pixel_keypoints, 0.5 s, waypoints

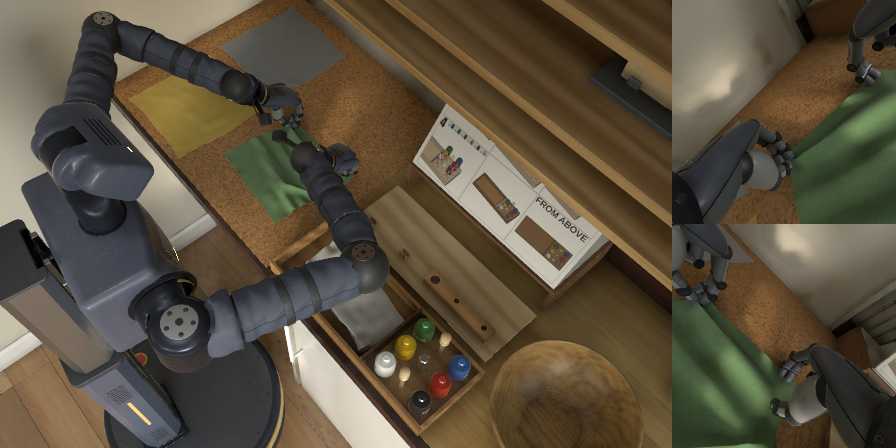R -2 -119 1590, 1 49 87, 64 -67 37, 32, tips 15 24 124, 24 70 125, 6 70 125, -10 40 66, -21 39 60. L -119 -256 1666, 4 48 88, -86 46 -21, 0, tips 15 -44 122, 24 -56 125, 6 -54 124, -10 -43 56, -22 -42 51. Base. Camera 1332, 0 -50 -87

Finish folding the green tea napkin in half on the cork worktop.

R498382502494431504502421499t502518496i499493499m500492497r500500498l500500497 L447302500449351500456345500t502486494i498509496m499505497r500500500l501501500 B500500500
